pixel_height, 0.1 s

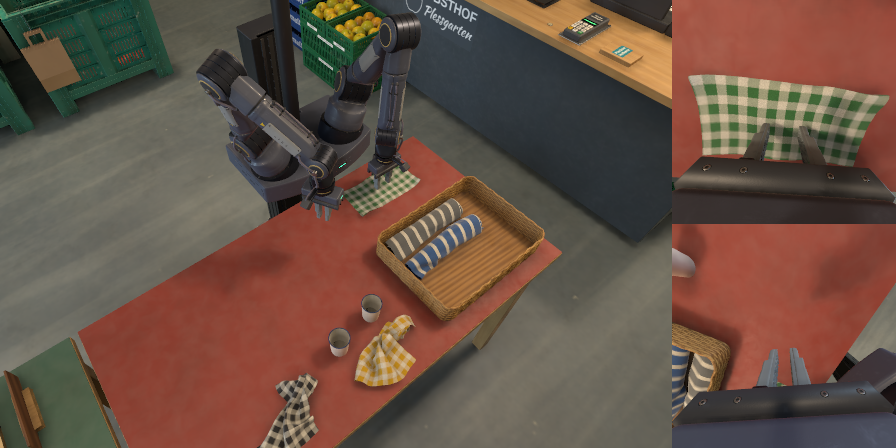R -47 1043 803, -1 100 0, -92 0 39, 16. L 152 1183 1055, 0 100 0, -79 0 -61, 40. Base. Camera 1216, -1 80 59, 100 1 0

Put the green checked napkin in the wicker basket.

R323214172 L381182031500500500500 B500500500
